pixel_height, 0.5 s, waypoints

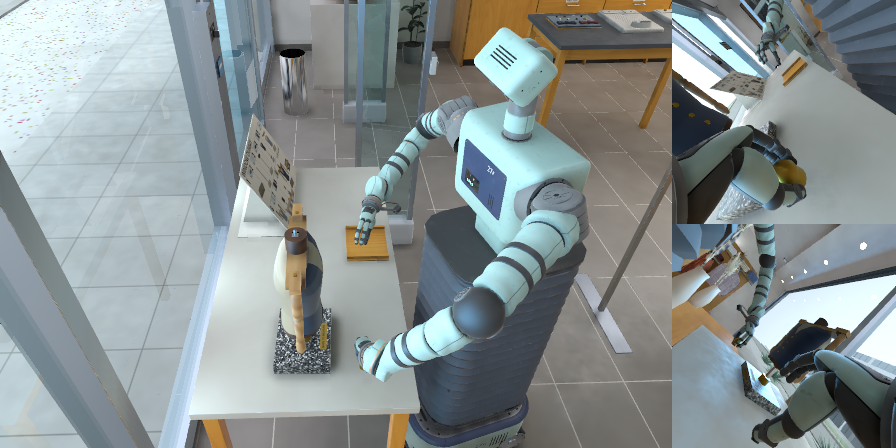R 72 1021 1140, -25 77 -59, -30 -64 -71, 64, tips 13 1 105, 20 78 105, 5 78 105. L 62 1085 746, -5 99 9, 34 10 -93, 20, tips 12 -17 104, 21 -50 106, 5 -51 105. Base. Camera 1142, -1 64 77, 100 1 0

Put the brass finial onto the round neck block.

R362240120500500500501t500500500i500500500m500501500 L400339117536488515485t502482496i498509497m500507497 B500500500
